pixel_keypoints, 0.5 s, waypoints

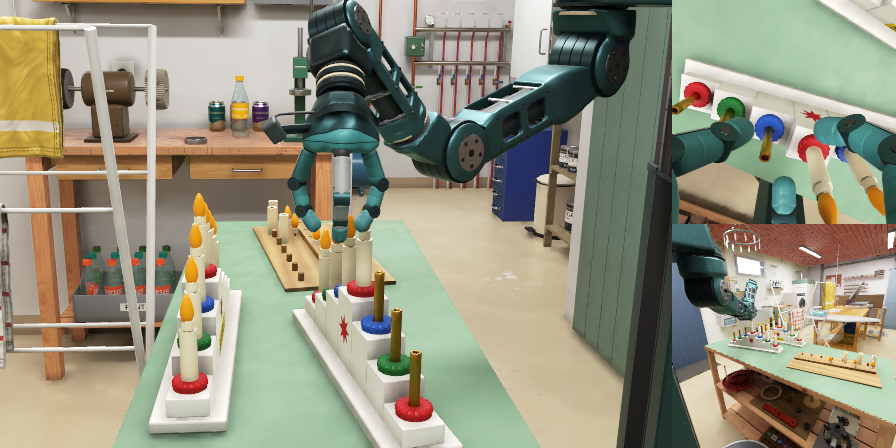R 3 -1 946, -2 97 24, -4 -25 97, 50, tips 0 -33 152, 29 17 152, -29 17 152. Base. Camera 479, 1 -97 -25

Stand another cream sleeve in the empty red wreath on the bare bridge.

R438323669430453675446440657t500500500i500500500m500500500 B500500500
